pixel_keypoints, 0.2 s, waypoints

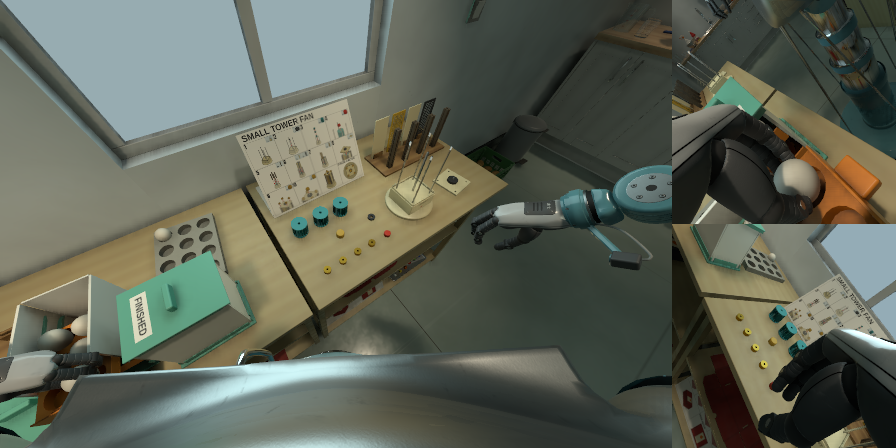R 336 39 489, -2 55 83, -89 -39 24, 25, tips 15 27 125, 21 67 125, 5 67 125. L -483 284 417, 0 57 82, -93 30 -21, 33, tips 15 -21 124, 21 -70 126, 4 -69 125. Base. Head -3 55. Camera 675, 0 -58 -82

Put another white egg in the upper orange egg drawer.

R692475499665533498640518501t500500499i500500500m500500500 L170723524234732522258718515t500494500i500505500m500502499 B500500500
